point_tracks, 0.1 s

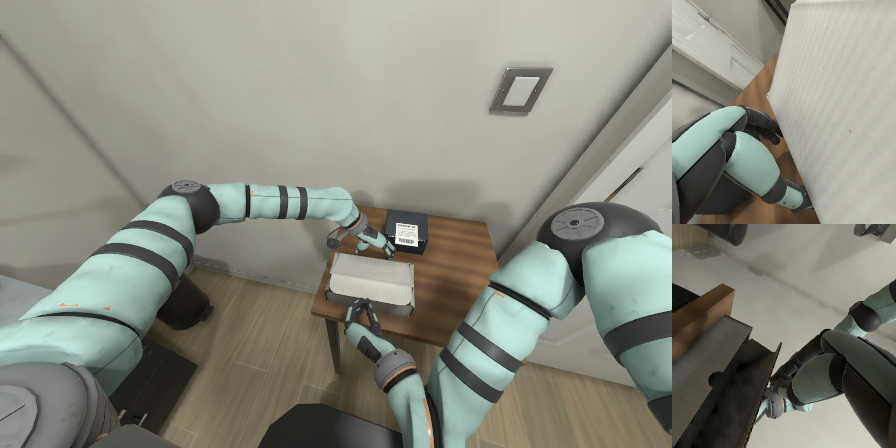R 60 164 449, 23 -42 88, -95 -28 11, 0, tips 12 37 103, 15 43 105, 4 40 104. L 103 94 624, 4 70 71, -99 -8 14, 68, tips 13 1 104, 18 -80 105, 3 -80 105. Base. Camera 1354, -4 -70 -71
0: (356.7, 363.2, 0.344)
1: (370.0, 306.6, 0.448)
2: (360.3, 303.4, 0.450)
3: (0.012, 0.037, 0.103)
4: (0.015, 0.043, 0.105)
5: (0.004, 0.040, 0.104)
10: (375.6, 227.1, 0.539)
11: (356.1, 255.2, 0.630)
12: (388.0, 258.3, 0.618)
13: (0.013, 0.001, 0.104)
14: (0.018, -0.080, 0.105)
15: (0.003, -0.080, 0.105)
base: (0.000, 0.000, 0.000)

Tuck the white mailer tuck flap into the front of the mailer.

0: (356.8, 362.5, 0.351)
1: (369.6, 306.4, 0.455)
2: (360.1, 303.3, 0.457)
3: (0.013, 0.037, 0.103)
4: (0.017, 0.040, 0.105)
5: (0.003, 0.041, 0.105)
10: (375.5, 227.2, 0.539)
11: (356.0, 255.2, 0.630)
12: (388.0, 258.3, 0.618)
13: (0.013, 0.002, 0.104)
